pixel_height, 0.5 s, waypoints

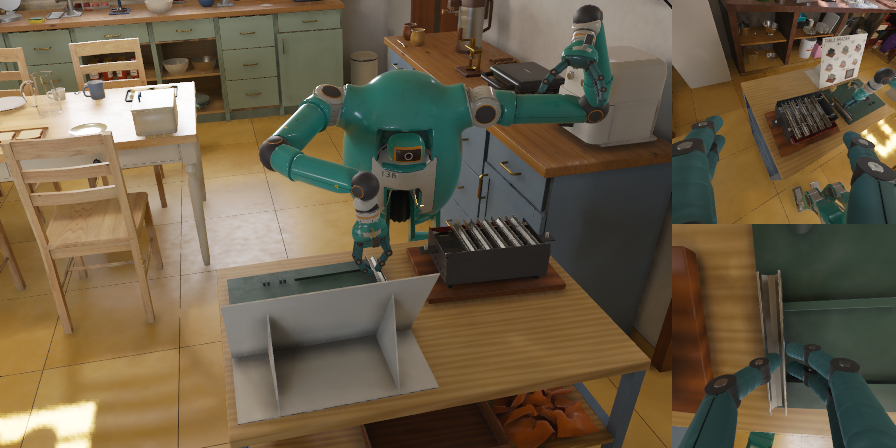R 74 891 1286, 9 100 -3, -97 8 -22, 5, tips 0 -12 146, 12 10 147, -12 11 147. L 599 511 1509, -31 65 -70, -95 -12 30, 126, tips 0 75 145, 12 -74 147, -12 -74 147. Base. Camera 940, -1 51 86, 100 3 0

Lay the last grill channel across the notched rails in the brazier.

R373270038500500500495t500509497i500493498m500492498 L571092430 B500500500
